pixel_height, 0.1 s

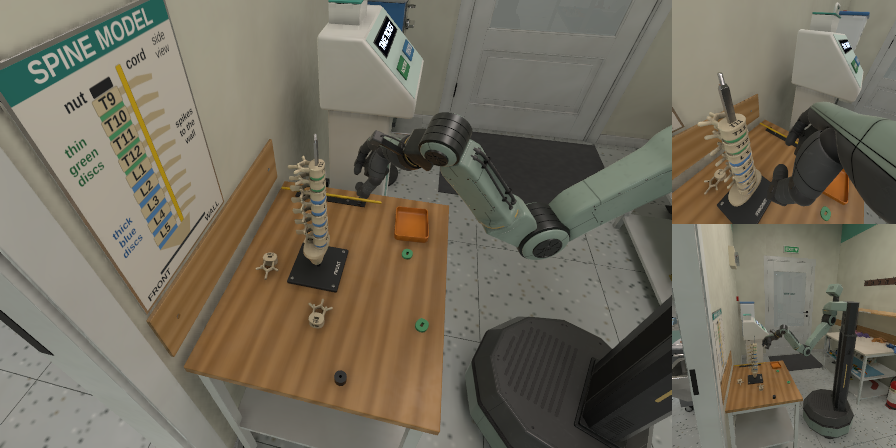R 43 522 656, -50 87 1, -3 -2 100, 22, tips 22 27 128, 23 85 130, 8 53 89, -13 48 79. Base. Camera 825, -1 71 71, 100 1 0

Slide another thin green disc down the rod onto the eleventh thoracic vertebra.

R364190273500485490499t500502500i500498500m499500499r500500500 B500500500
